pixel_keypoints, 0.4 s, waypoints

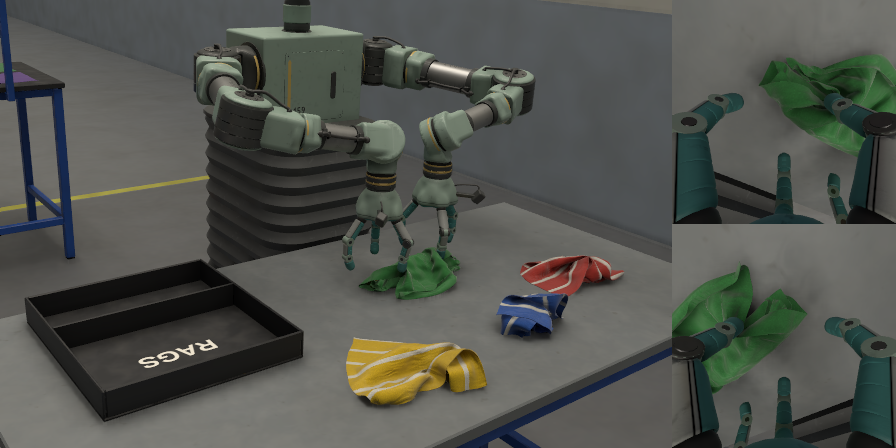R 80 70 1585, -4 94 34, -86 -21 47, 99, tips 0 -57 147, 50 29 147, -50 29 147. L 203 40 1687, -4 94 34, 24 34 -91, 98, tips 0 57 147, 50 -28 146, -50 -28 147. Base. Camera 655, 4 -94 -34

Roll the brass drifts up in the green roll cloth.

R539471494558568487514542501t500500500i500500500m499500500 L600449502612544504579514500t500500500i499500499m500500499 B500500500
